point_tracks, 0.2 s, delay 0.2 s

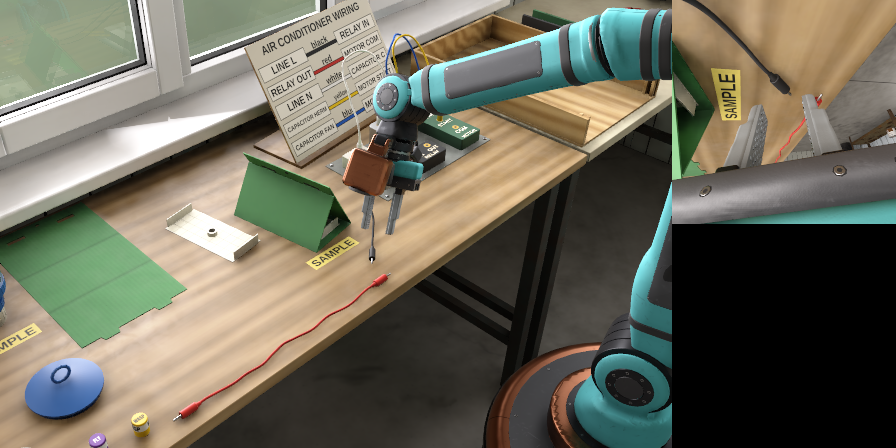R 75 2 1373, -18 97 14, 93 22 -30, 35. Base. Camera 885, 0 -80 -60
0: (390.3, 157.6, 1.357)
1: (362.7, 220.5, 1.381)
2: (391.9, 227.3, 1.365)
base: (0.000, 0.000, 0.000)

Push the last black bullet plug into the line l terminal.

0: (390.3, 181.0, 1.405)
1: (358.6, 240.2, 1.391)
2: (387.7, 247.0, 1.376)
